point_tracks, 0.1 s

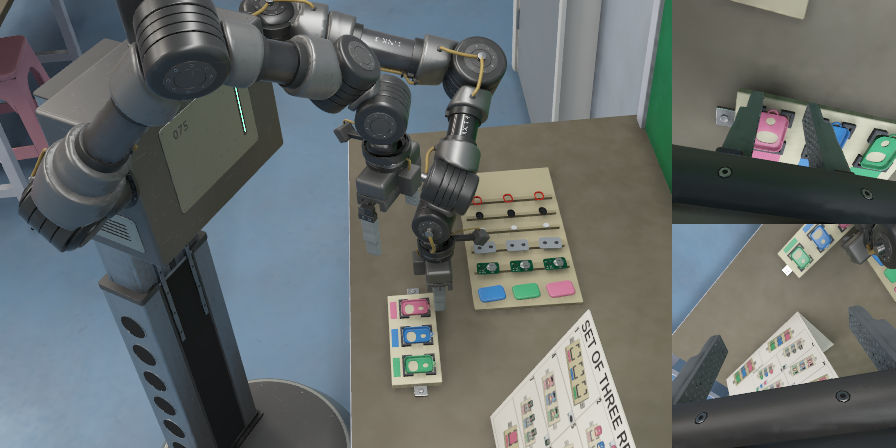R 87 -4 1357, 11 73 68, 52 -63 59, 110. L 198 139 1731, 11 73 68, 0 68 -73, 36. Camera 1349, -11 -73 -68
0: (386.9, 159.1, 1.276)
1: (371.2, 248.2, 1.319)
2: (412.5, 194.5, 1.395)
10: (435.9, 250.9, 1.650)
11: (439.1, 305.9, 1.710)
12: (436.8, 284.2, 1.752)

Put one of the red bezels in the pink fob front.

0: (386.8, 158.9, 1.276)
1: (371.1, 248.1, 1.319)
2: (412.4, 194.4, 1.396)
10: (444.3, 229.2, 1.690)
11: (447.1, 283.6, 1.751)
12: (444.6, 262.8, 1.792)
